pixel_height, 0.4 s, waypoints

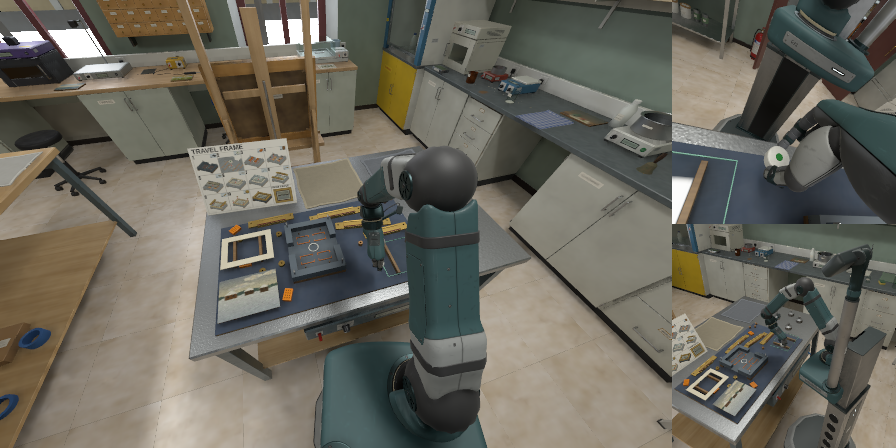R 147 656 395, 21 98 2, -14 5 -99, 15, tips 15 25 124, 15 66 125, 7 44 64. Base. Head 1 49. Camera 779, 0 76 65, 100 0 0

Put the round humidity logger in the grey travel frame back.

R363254132536548473485t500508499i501492498m500501499 B500500500
